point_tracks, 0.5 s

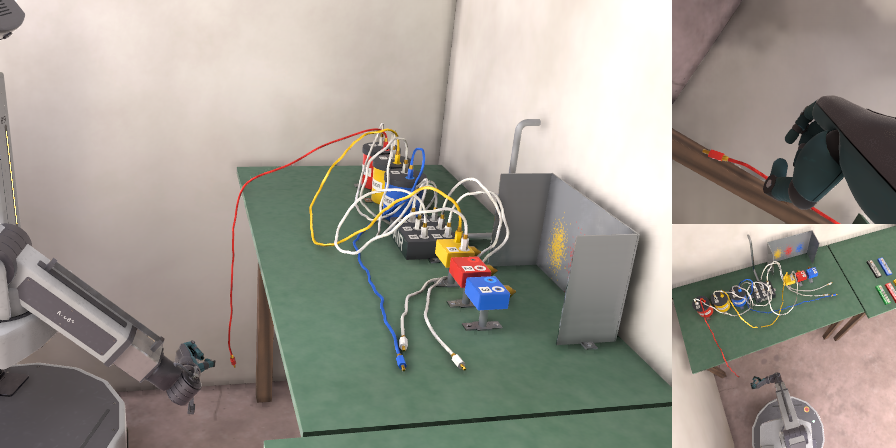R -371 375 2149, 54 -14 83, -83 -24 50, 8, tips 18 28 104, 18 67 105, 6 36 87, -8 31 78, -18 32 70. Base. Camera 1518, 5 -92 -38
0: (173.6, 368.2, 2.050)
1: (207.8, 357.3, 2.142)
2: (200.4, 354.0, 2.156)
3: (0.018, 0.028, 0.104)
4: (0.018, 0.067, 0.105)
5: (0.006, 0.036, 0.087)
6: (-0.008, 0.031, 0.078)
7: (-0.018, 0.032, 0.070)
base: (0.000, 0.000, 0.000)

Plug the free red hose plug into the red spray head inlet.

0: (173.9, 381.3, 2.066)
1: (207.8, 369.8, 2.158)
2: (200.4, 366.5, 2.172)
3: (0.018, 0.029, 0.103)
6: (-0.009, 0.031, 0.078)
7: (-0.017, 0.032, 0.070)
